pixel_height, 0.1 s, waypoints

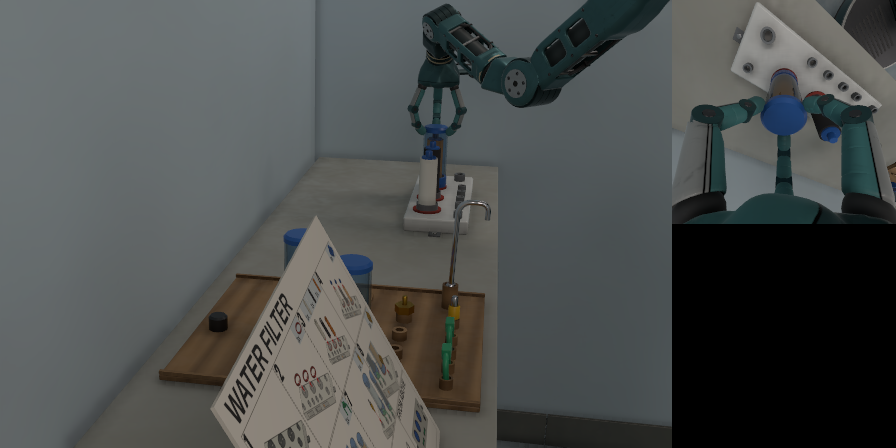R 227 387 1873, 0 100 0, -12 0 -99, 51, tips 0 -34 152, 29 17 152, -29 17 152. Base. Camera 554, 0 31 95, 100 -1 0

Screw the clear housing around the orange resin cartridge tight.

R435126168499578500486t500508498i488493496m513493496 B500500500
